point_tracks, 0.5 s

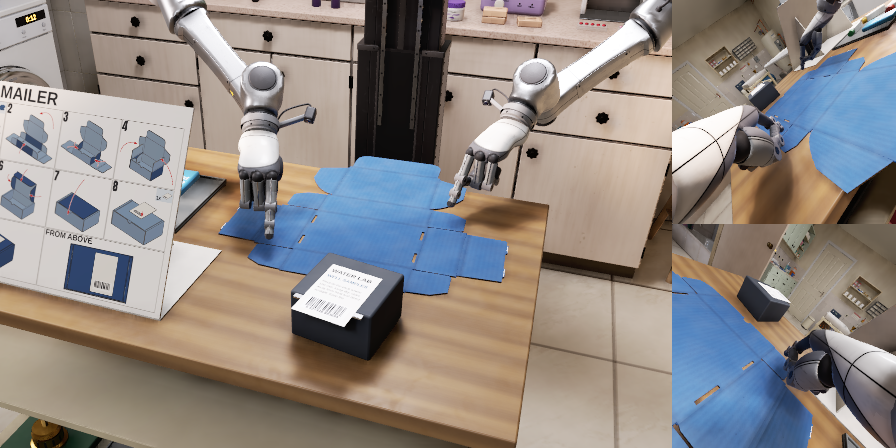R -116 -8 1147, -1 95 32, 0 32 -95, 0, tips 28 88 99, 25 116 133, 5 43 70, -10 43 72. L 251 -50 1227, -16 92 35, 63 -18 75, 0, tips 28 -88 99, 25 -117 133, 5 -44 70, -11 -43 71. Base. Camera 1410, 1 -86 -51
0: (265.1, 148.7, 1.108)
1: (267.2, 216.5, 1.156)
2: (266.0, 220.2, 1.137)
3: (0.028, 0.088, 0.099)
4: (0.025, 0.116, 0.133)
5: (0.005, 0.043, 0.070)
6: (-0.010, 0.043, 0.072)
10: (488.9, 131.4, 1.185)
11: (476.0, 194.8, 1.235)
12: (470.7, 196.4, 1.220)
13: (0.028, -0.088, 0.099)
14: (0.025, -0.117, 0.133)
15: (0.005, -0.044, 0.070)
16: (-0.011, -0.043, 0.071)
base: (0.000, 0.000, 0.000)

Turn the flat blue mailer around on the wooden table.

0: (264.3, 149.0, 1.110)
1: (266.4, 216.9, 1.157)
2: (265.2, 220.5, 1.138)
3: (0.028, 0.091, 0.094)
4: (0.025, 0.116, 0.134)
5: (0.006, 0.043, 0.070)
6: (-0.011, 0.043, 0.072)
10: (488.4, 131.1, 1.185)
11: (475.4, 194.5, 1.235)
12: (470.1, 196.2, 1.220)
13: (0.029, -0.090, 0.094)
14: (0.025, -0.115, 0.134)
15: (0.005, -0.044, 0.069)
